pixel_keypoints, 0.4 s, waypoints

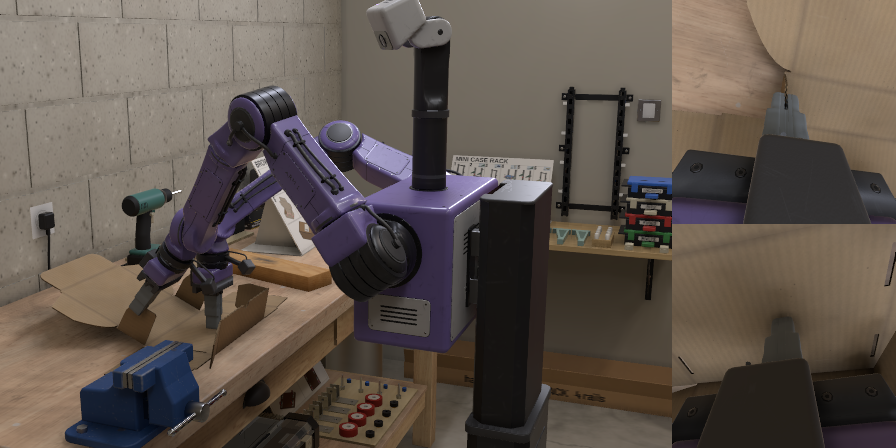R -259 208 1804, -1 99 17, 32 -16 93, 0. L -391 162 1695, -59 72 36, 33 -20 92, 2. Base. Camera 1487, 0 -98 -22

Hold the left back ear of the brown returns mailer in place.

R376571503375655503379651502 L357574493324630492320634495 B500500500
